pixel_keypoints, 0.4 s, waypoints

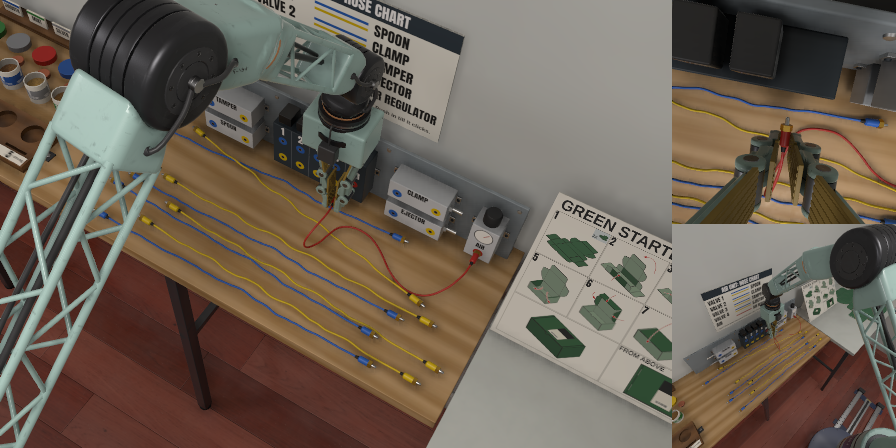R -3 -52 1449, -7 57 82, 88 42 -21, 11. Base. Camera 2098, 5 -57 -82

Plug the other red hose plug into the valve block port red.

R509392508502448507509455508 B500500500
